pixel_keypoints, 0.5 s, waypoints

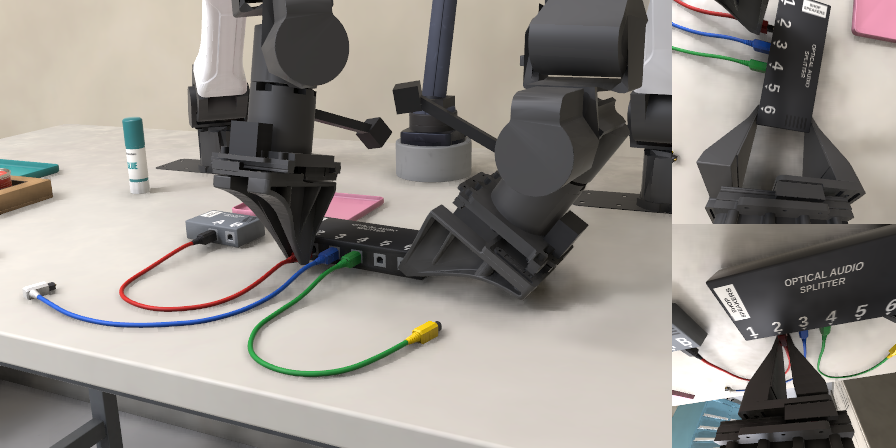R -33 25 739, -9 99 10, 84 13 -53, 9. L 81 25 726, -44 71 54, 53 -28 80, 60. Camera 256, -4 -96 -29

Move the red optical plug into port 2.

R477342505456535501474539507 L661389498605523493570558505
